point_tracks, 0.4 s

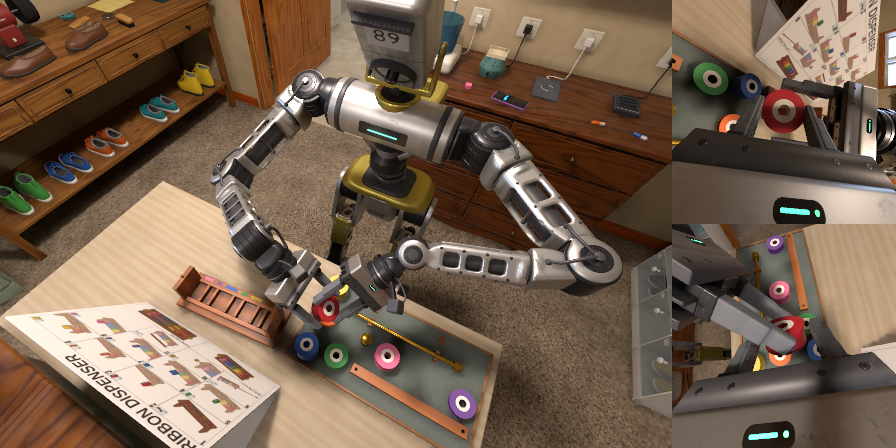R -24 174 662, 62 69 38, -47 71 -53, 69. L -15 174 655, -78 58 23, -62 -69 -38, 55. Base. Camera 799, 1 -59 -81
0: (284.6, 270.0, 0.617)
1: (333.5, 288.7, 0.686)
2: (312.9, 324.8, 0.639)
10: (374.8, 275.9, 0.628)
11: (316.3, 296.3, 0.641)
12: (338.8, 317.4, 0.670)
base: (0.000, 0.000, 0.000)

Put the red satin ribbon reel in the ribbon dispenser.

0: (284.5, 270.0, 0.616)
1: (331.0, 293.1, 0.679)
2: (315.6, 319.9, 0.644)
10: (374.8, 275.9, 0.628)
11: (317.6, 297.7, 0.642)
12: (337.6, 316.4, 0.667)
